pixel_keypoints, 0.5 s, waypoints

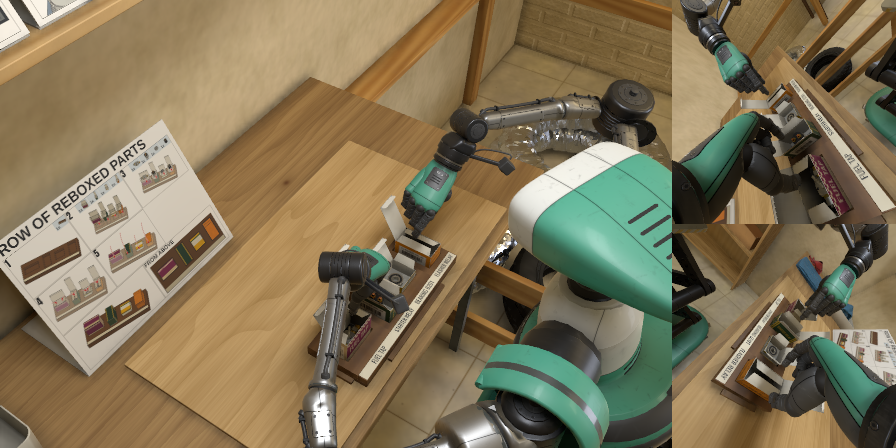R 177 1 1415, -15 60 78, -56 61 -57, 29, tips 15 17 124, 15 77 125, 6 44 74, -10 40 66, -22 39 59. L 54 132 1287, -14 61 78, -56 60 -57, 41, tips 15 -9 124, 14 -85 125, 6 -44 74, -10 -40 66, -21 -39 59. Base. Camera 2009, 0 -68 -73

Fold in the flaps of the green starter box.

R602437499596478504577511493t500482500i500517500m500500500l500500500 L555523522533596520551563521t500502500i500499500m500500500r500500501l500500500 B500500500
